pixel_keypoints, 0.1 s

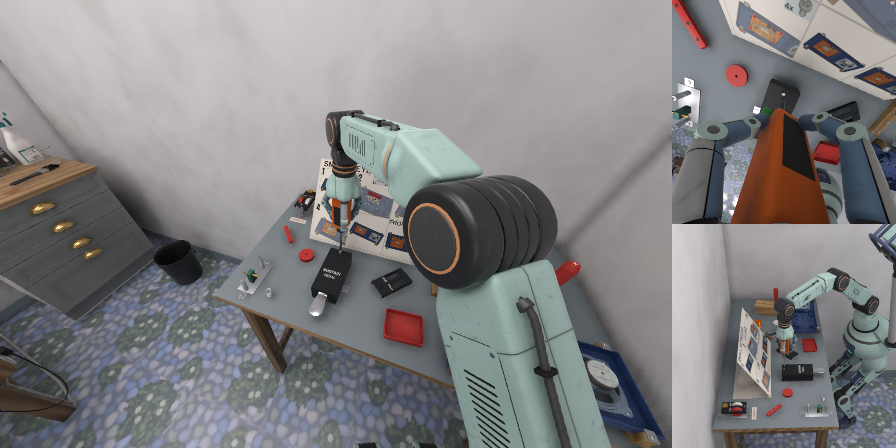R 18 -13 645, -1 76 65, 88 32 -35, 42, tips 0 -27 145, 22 14 145, -29 18 146. Base. Camera 617, 0 -75 -66

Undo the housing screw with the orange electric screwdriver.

R514430476504483475519491483t499515494i478489489m523490491 B500500500
